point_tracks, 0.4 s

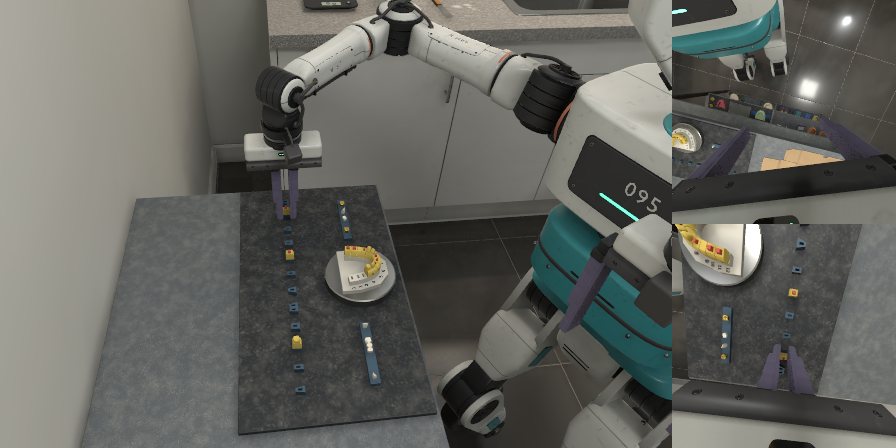R -95 -26 1004, -3 72 70, -99 7 -11, 13. L 305 153 558, -3 72 70, 51 61 -61, 128. Camera 1584, 3 -72 -70
0: (282.8, 159.5, 0.920)
1: (294.0, 209.1, 1.006)
2: (276.6, 210.2, 1.002)
10: (676.2, 297.1, 0.475)
11: (685.4, 425.5, 0.514)
12: (567.8, 316.6, 0.603)

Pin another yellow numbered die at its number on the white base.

0: (291.3, 143.7, 0.869)
1: (300.7, 199.0, 0.951)
2: (285.6, 197.1, 0.954)
10: (676.5, 297.1, 0.475)
11: (685.6, 425.5, 0.513)
12: (568.0, 316.6, 0.603)
